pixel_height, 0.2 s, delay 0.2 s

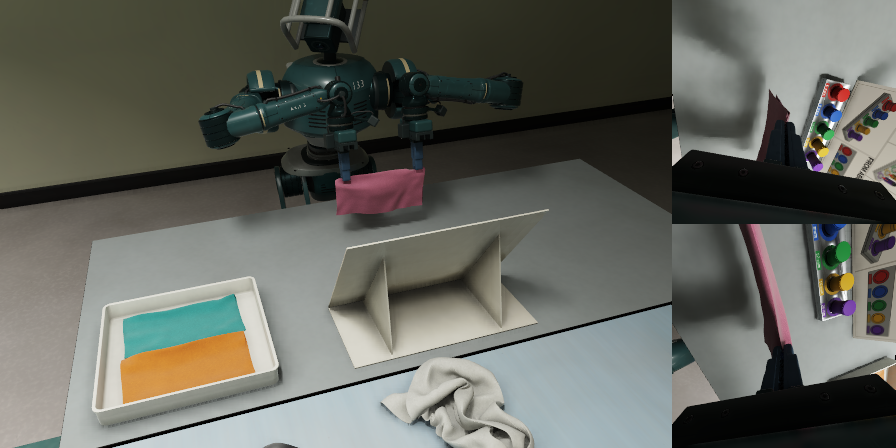R 10 621 1237, 7 97 -25, 27 -26 -93, 2. L 203 621 1291, 7 97 -25, 27 -25 -93, 2. Base. Camera 807, -1 53 85, 100 2 0

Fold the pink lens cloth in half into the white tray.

R344175186500500500501 L417164186500500500498 B506429498
